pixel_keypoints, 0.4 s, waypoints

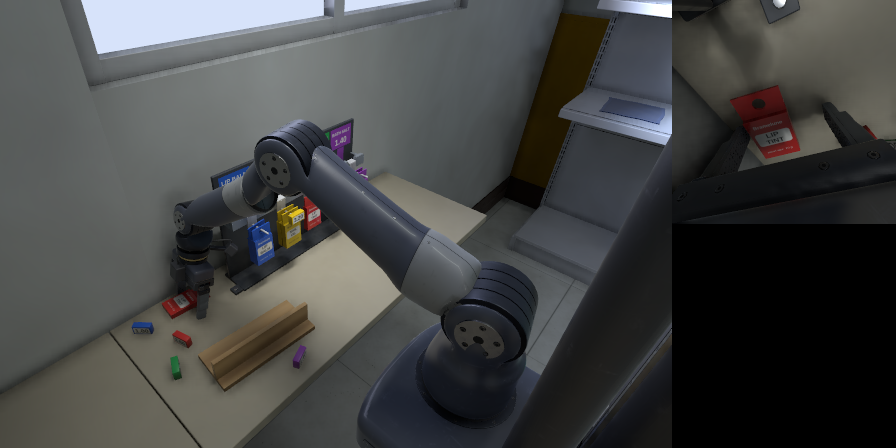R -340 180 957, -20 88 44, 68 45 -58, 91. Base. Camera 737, 2 -80 -59

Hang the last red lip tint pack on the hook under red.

R357549500348602487363626514 B500500500
